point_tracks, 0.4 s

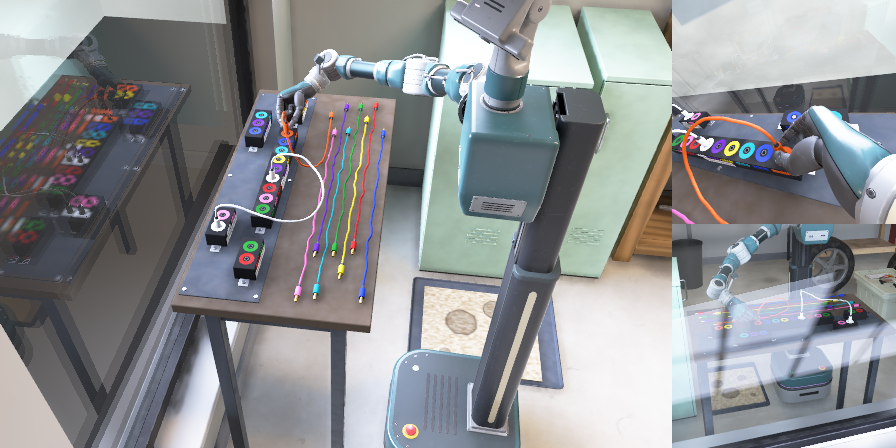R -143 -293 1834, -12 98 -14, -99 -10 13, 1, tips 15 36 124, 16 58 125, 7 45 62, -10 43 56, -22 42 51. Base. Camera 1120, 0 -73 -69
0: (291.5, 83.9, 1.851)
1: (289.5, 123.2, 1.833)
2: (282.6, 122.6, 1.835)
3: (0.015, 0.036, 0.124)
4: (0.016, 0.058, 0.125)
5: (0.007, 0.045, 0.062)
6: (-0.010, 0.043, 0.056)
7: (-0.022, 0.042, 0.051)
base: (0.000, 0.000, 0.000)

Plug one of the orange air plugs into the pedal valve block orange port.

0: (291.7, 85.6, 1.855)
1: (289.7, 124.8, 1.837)
2: (283.0, 124.3, 1.839)
3: (0.016, 0.059, 0.114)
4: (0.020, 0.035, 0.114)
